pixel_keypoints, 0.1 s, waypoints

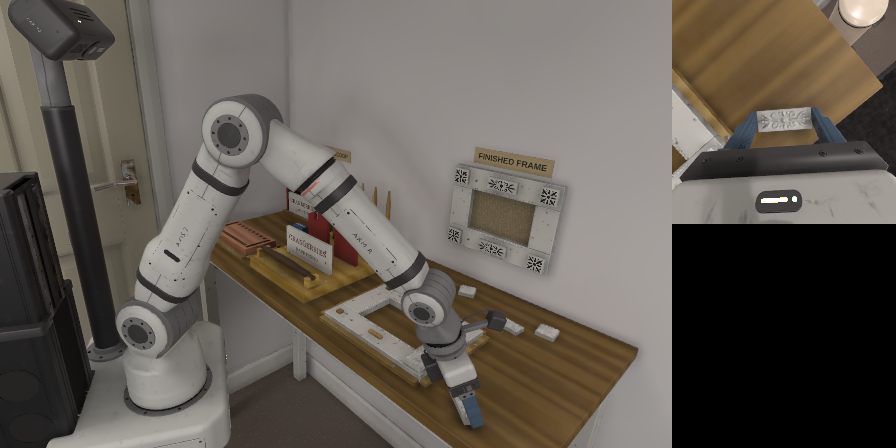R 224 302 728, 37 85 37, 9 36 -93, 75. Base. Camera 564, 2 -93 -36

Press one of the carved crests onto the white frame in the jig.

R602660508614713501631766514 B500500500
